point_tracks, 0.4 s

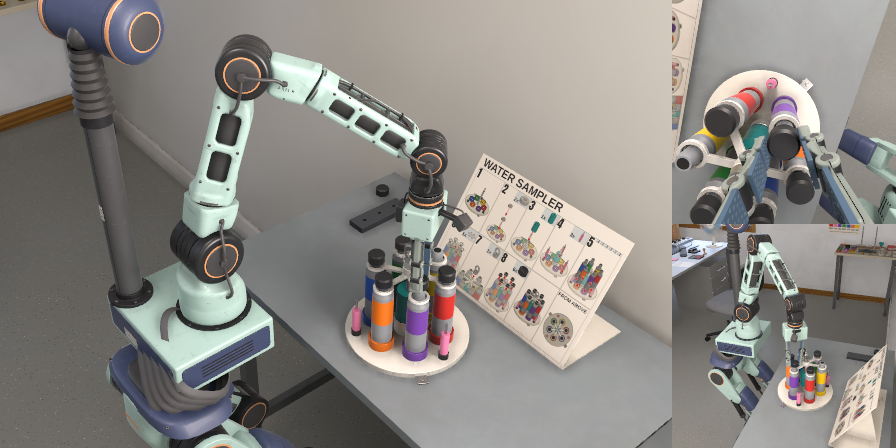R 164 102 1621, 0 80 59, -37 55 -75, 35. Base. Camera 1264, 0 -81 -59
0: (422.5, 225.8, 1.549)
1: (423.0, 266.8, 1.641)
2: (414.7, 283.4, 1.600)
base: (0.000, 0.000, 0.000)

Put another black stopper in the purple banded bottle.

0: (422.2, 231.1, 1.556)
1: (420.2, 276.8, 1.635)
2: (417.1, 283.0, 1.620)
